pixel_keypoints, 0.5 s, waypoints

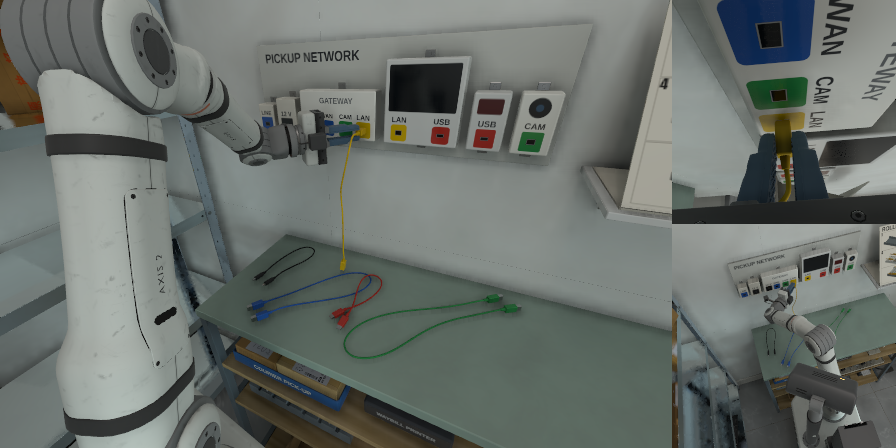R 40 -209 688, 95 -20 26, -5 -87 -49, 12. Base. Camera 549, -4 -87 -49

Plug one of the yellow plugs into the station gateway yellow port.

R466373499516369495516356503 B500500500
